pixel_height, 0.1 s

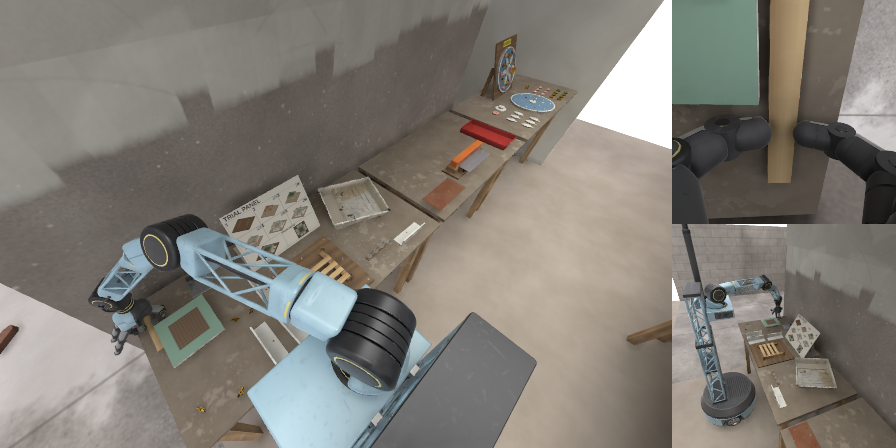R -761 1071 358, -6 100 -5, -73 -7 -68, 16, tips 0 -22 158, 30 117 163, 0 18 160, -30 115 165. Base. Head -43 50. Camera 1082, 0 77 64, 100 0 0

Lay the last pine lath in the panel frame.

R147324019500500500485t500508497i500492506m500488494r500493505 B500500500
